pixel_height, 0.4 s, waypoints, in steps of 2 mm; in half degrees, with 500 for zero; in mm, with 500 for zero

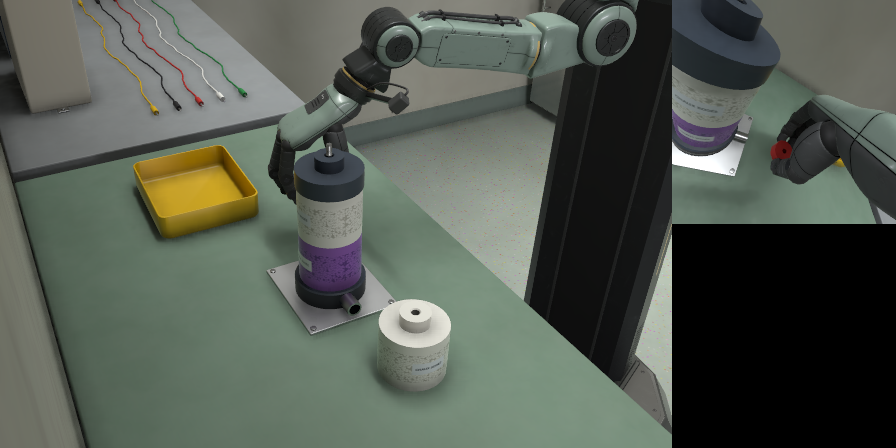R -40 604 983, 0 100 0, -98 0 -20, 28, tips 19 31 148, 27 78 150, 5 79 150, -16 73 146. Camera 1516, 0 56 83, 100 0 0

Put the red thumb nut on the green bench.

R311219428500510500485t500514497i500492498m500494498r500500500
